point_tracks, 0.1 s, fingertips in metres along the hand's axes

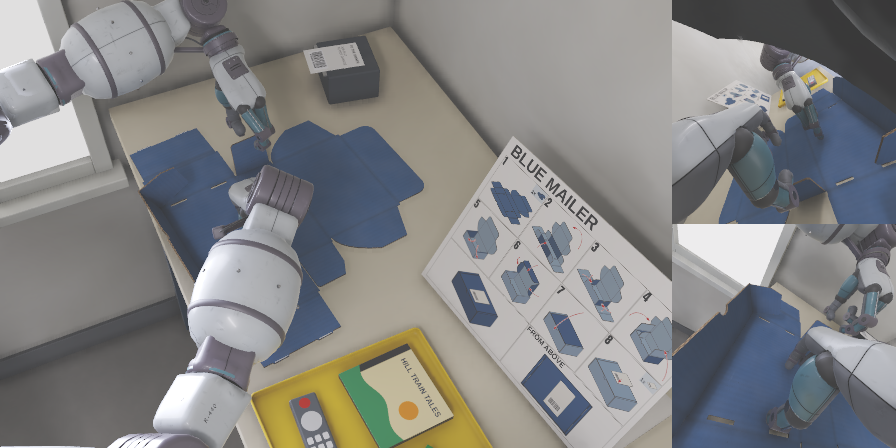R -147 24 1425, 0 63 78, -37 -72 59, 52, tips 22 8 153, 21 106 154, 8 54 92. L -155 -153 1470, 15 76 63, -58 -44 68, 29, tips 24 -24 133, 25 -93 135, 8 -54 93. Base. Camera 1141, 0 -63 -77
0: (247.4, 192.1, 1.331)
1: (259.5, 251.0, 1.404)
2: (247.1, 221.7, 1.446)
3 thumb: (0.022, 0.008, 0.153)
4 index: (0.021, 0.106, 0.154)
5 middle: (0.008, 0.054, 0.092)
10: (236.0, 83.8, 1.394)
11: (244.3, 135.4, 1.487)
12: (257.9, 145.3, 1.453)
13 thumb: (0.024, -0.024, 0.133)
14 index: (0.025, -0.093, 0.135)
15 middle: (0.008, -0.054, 0.093)
base: (0.000, 0.000, 0.000)

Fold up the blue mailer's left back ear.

0: (248.8, 195.1, 1.336)
1: (260.9, 254.3, 1.407)
2: (248.4, 224.8, 1.450)
3 thumb: (0.021, 0.008, 0.153)
4 index: (0.021, 0.107, 0.154)
5 middle: (0.008, 0.055, 0.091)
10: (235.4, 85.7, 1.394)
11: (242.5, 136.9, 1.487)
12: (258.0, 147.2, 1.453)
13 thumb: (0.022, -0.021, 0.139)
14 index: (0.023, -0.096, 0.141)
